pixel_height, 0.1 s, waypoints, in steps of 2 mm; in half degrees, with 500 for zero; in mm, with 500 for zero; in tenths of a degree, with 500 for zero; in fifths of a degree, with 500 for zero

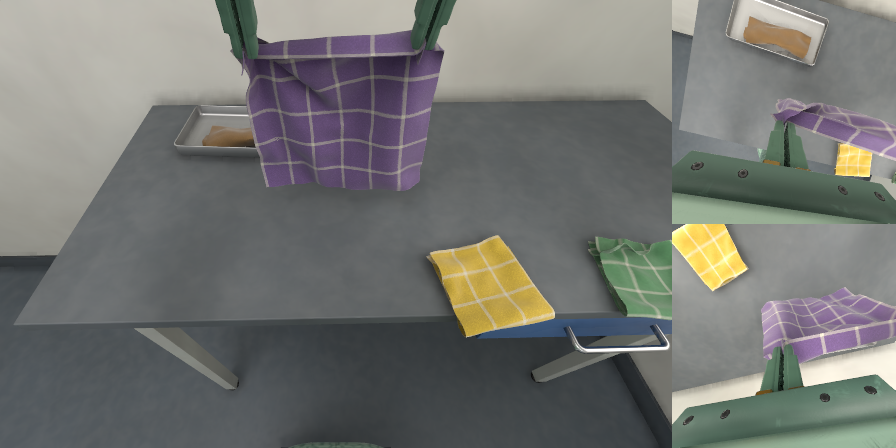R 98 134 370, -6 96 26, -100 -5 -4, 3. L -100 141 362, -6 97 25, 100 5 5, 3. Base. Head 0 52. Camera 1325, 0 79 62, 100 0 0

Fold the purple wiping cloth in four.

R425033595500500500503 L245042592500500500503 B486541508 E504500
